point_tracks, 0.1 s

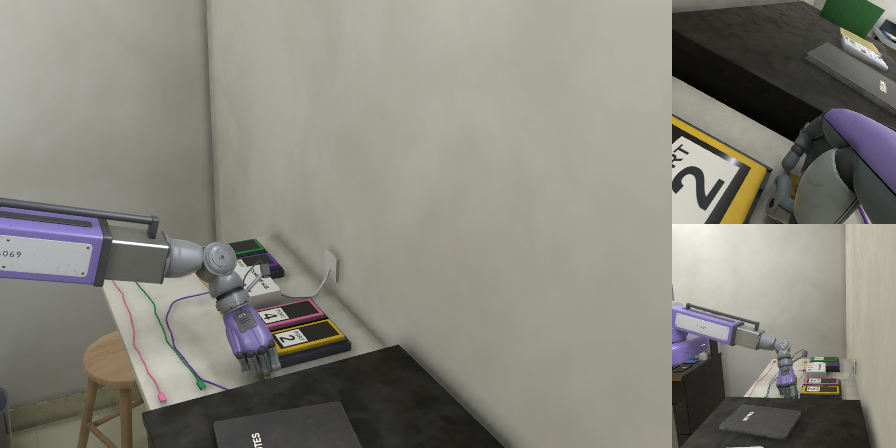R -126 278 1304, 20 85 49, 45 36 -82, 0, tips 18 37 104, 19 59 104, 6 36 87, -9 31 78, -19 32 71. Base. Camera 781, 3 -92 -39
0: (252.9, 319.3, 1.245)
1: (267.1, 365.5, 1.312)
2: (271.0, 371.0, 1.296)
3: (0.018, 0.037, 0.104)
4: (0.019, 0.059, 0.104)
5: (0.006, 0.036, 0.087)
6: (-0.009, 0.031, 0.078)
7: (-0.019, 0.032, 0.071)
base: (0.000, 0.000, 0.000)

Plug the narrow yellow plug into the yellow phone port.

0: (248.3, 324.4, 1.245)
1: (262.8, 370.2, 1.311)
2: (266.6, 375.9, 1.295)
3: (0.018, 0.038, 0.104)
4: (0.019, 0.058, 0.104)
5: (0.006, 0.037, 0.087)
7: (-0.018, 0.032, 0.071)
